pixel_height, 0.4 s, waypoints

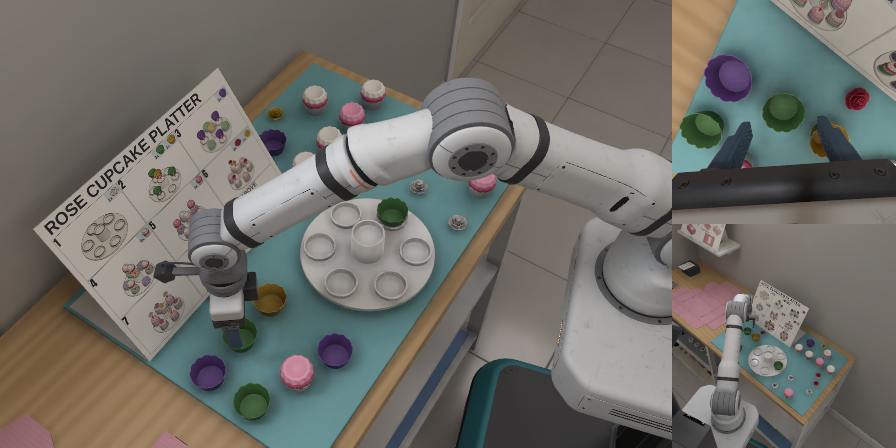R -175 1010 567, 0 100 1, -9 -1 100, 73. Camera 1096, -1 80 60, 100 1 0

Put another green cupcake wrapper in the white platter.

R240333034500500500500
